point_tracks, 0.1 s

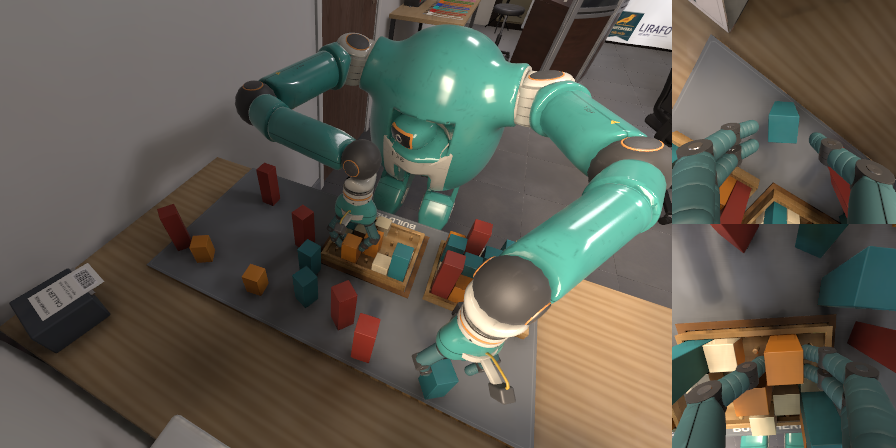R 39 44 732, -3 68 73, -90 -34 27, 32, tips 0 -25 145, 12 25 146, -12 25 146. L 180 228 501, -2 68 73, -99 11 -13, 54, tips 0 36 145, 12 -35 147, -12 -35 147. Base. Camera 1406, 2 -68 -73
0: (355.4, 204.9, 0.644)
1: (361.6, 245.6, 0.725)
2: (341.3, 237.7, 0.739)
3: (0.000, -0.025, 0.145)
4: (0.012, 0.025, 0.146)
5: (-0.012, 0.025, 0.146)
10: (472.0, 333.2, 0.413)
11: (424.7, 368.1, 0.496)
12: (468.1, 360.5, 0.505)
13: (0.000, 0.036, 0.145)
14: (0.012, -0.035, 0.147)
15: (-0.012, -0.035, 0.147)
base: (0.000, 0.000, 0.000)

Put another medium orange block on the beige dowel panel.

0: (355.4, 205.0, 0.645)
1: (358.6, 244.6, 0.728)
2: (344.1, 238.9, 0.738)
3: (0.000, -0.012, 0.141)
4: (0.012, 0.014, 0.143)
5: (-0.012, 0.014, 0.143)
10: (470.9, 334.9, 0.417)
11: (424.8, 369.1, 0.500)
12: (466.6, 361.7, 0.509)
13: (0.000, 0.034, 0.145)
14: (0.012, -0.033, 0.147)
15: (-0.012, -0.033, 0.147)
